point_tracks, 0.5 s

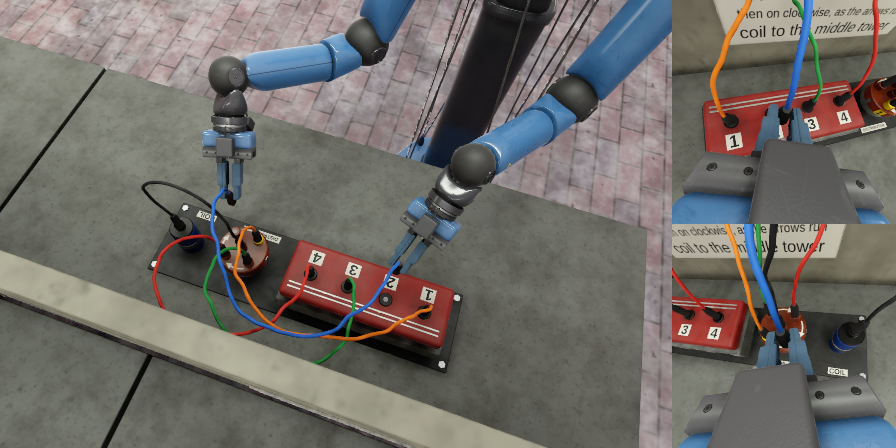R -214 -64 876, -6 95 29, -100 -6 0, 16. L 124 74 822, -50 79 36, -77 -60 23, 16. Base. Camera 1007, 3 -41 -91
0: (228.8, 131.6, 0.841)
1: (238.6, 192.0, 0.876)
2: (220.9, 191.0, 0.876)
10: (436.9, 211.8, 0.779)
11: (392.4, 256.0, 0.826)
12: (407.5, 267.6, 0.818)
base: (0.000, 0.000, 0.000)

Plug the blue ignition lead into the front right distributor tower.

0: (226.9, 162.0, 0.884)
1: (232.9, 218.3, 0.919)
2: (223.5, 217.8, 0.919)
10: (422.9, 243.6, 0.823)
11: (384.4, 286.5, 0.867)
12: (392.4, 292.9, 0.863)
